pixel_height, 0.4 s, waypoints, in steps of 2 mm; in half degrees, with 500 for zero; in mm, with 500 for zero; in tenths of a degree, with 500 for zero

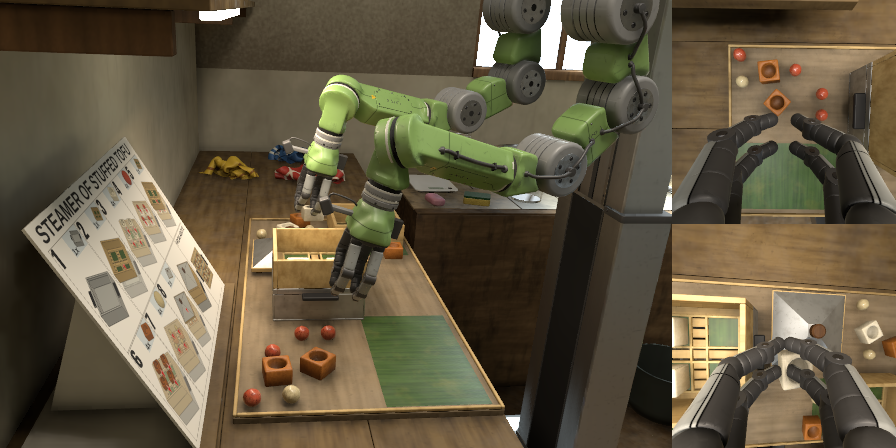R -48 416 1271, -26 96 6, -16 -10 98, 0, tips 18 -6 147, 18 8 146, -18 9 147, -18 -10 147. L 35 427 892, -29 96 -3, -10 1 100, 13, tips 18 15 146, 18 -15 146, -18 -15 146, -18 14 147. Base. Camera 1369, 1 34 94, 100 -4 0

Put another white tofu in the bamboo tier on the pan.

R323210487500495499500t500502500i500498499m500495498r500505499 L345285471500500500501t500500500i500500500r500500500 B500500500
